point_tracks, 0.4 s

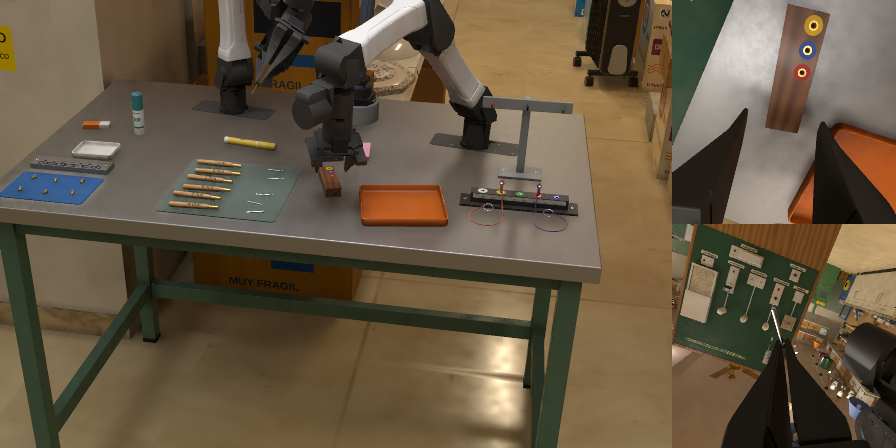R -149 -278 1835, -27 66 -71, 84 52 16, 4. L -10 -115 1893, -5 83 56, 99 -5 15, 56. Camera 1650, 1 -88 -47
0: (277.6, 47.5, 1.920)
1: (253.1, 76.6, 1.833)
2: (263.8, 83.3, 1.837)
10: (332.8, 112.2, 1.826)
11: (348.7, 164.9, 1.899)
12: (311.2, 166.3, 1.888)

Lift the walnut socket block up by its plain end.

0: (277.6, 47.5, 1.920)
1: (254.1, 77.2, 1.834)
2: (262.9, 82.7, 1.837)
10: (333.0, 125.8, 1.839)
11: (349.7, 177.2, 1.913)
12: (312.4, 179.3, 1.902)
